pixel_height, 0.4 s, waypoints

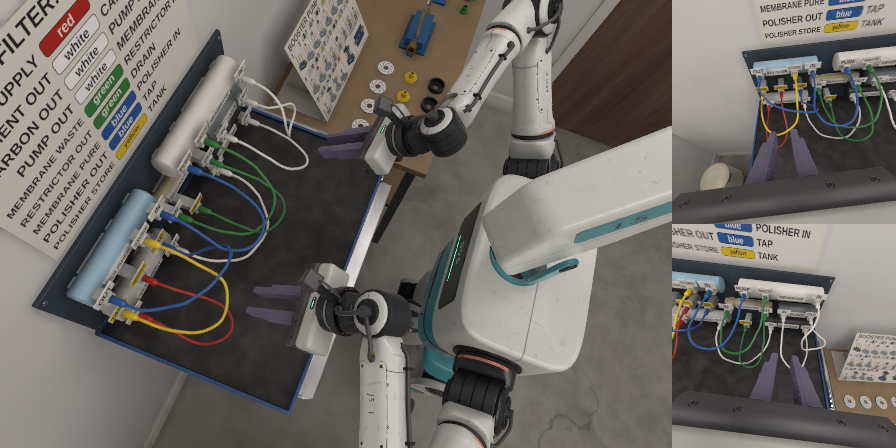R 62 759 475, -64 70 30, 43 0 90, 24. L -58 759 157, -68 70 20, 28 0 96, 24. Base. Camera 1030, 9 92 37, 100 -10 0

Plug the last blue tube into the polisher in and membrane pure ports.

R329145269500500499500 L258301270500500500500 B500500500
